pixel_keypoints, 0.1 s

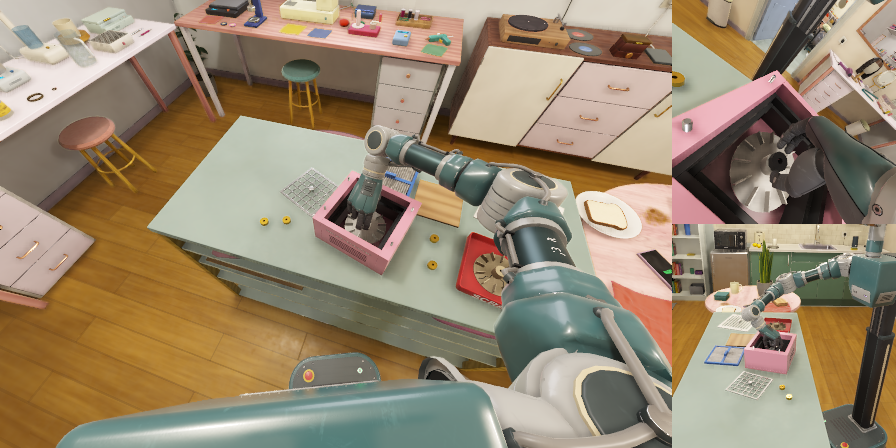R 89 -15 713, -2 52 85, -37 79 -49, 34, tips 15 22 125, 24 71 125, 6 71 125, -10 40 66, -22 39 59. Base. Head -5 58. Camera 667, 0 -53 -85

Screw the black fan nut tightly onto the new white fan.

R535453500529481498530501503t500506500i500495500m500495500r500501499l500500500 B500500500 E501499
